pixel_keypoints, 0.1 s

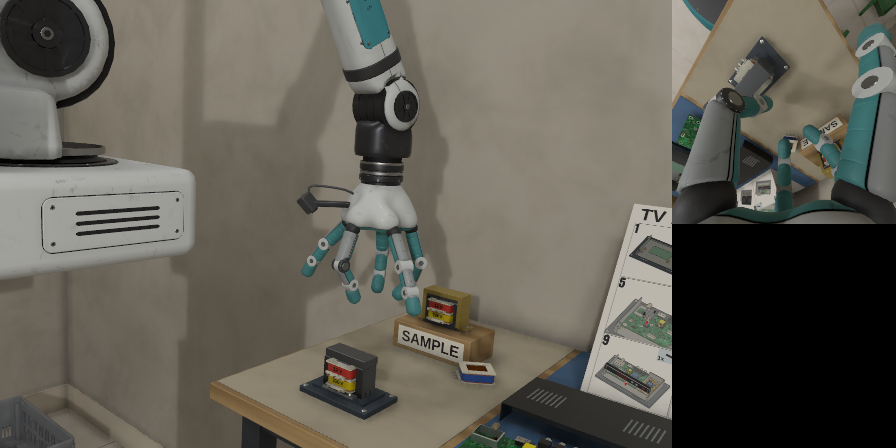R 52 91 833, -6 98 17, 76 -7 65, 53, tips 0 -35 147, 104 -34 136, 20 27 146, -20 28 146, -105 -34 136. Base. Camera 360, 6 -98 -17

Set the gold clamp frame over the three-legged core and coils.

R563462562538586561574577560t500500500i506498495m501501500r499501500l492498493 B500500500
